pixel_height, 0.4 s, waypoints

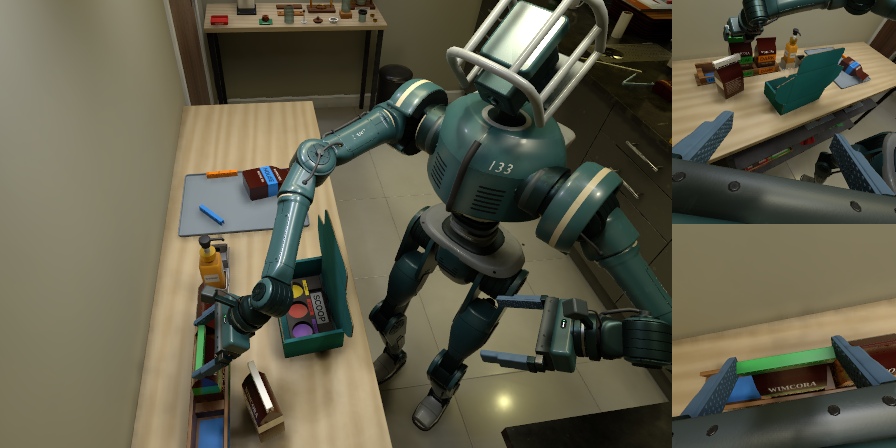R -234 811 435, -72 69 -12, -18 -2 98, 103. L 307 646 395, -77 51 39, 45 0 89, 110. Base. Camera 997, 3 72 70, 100 -5 0

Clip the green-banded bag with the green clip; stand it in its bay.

R199346186500500500507 L496327351
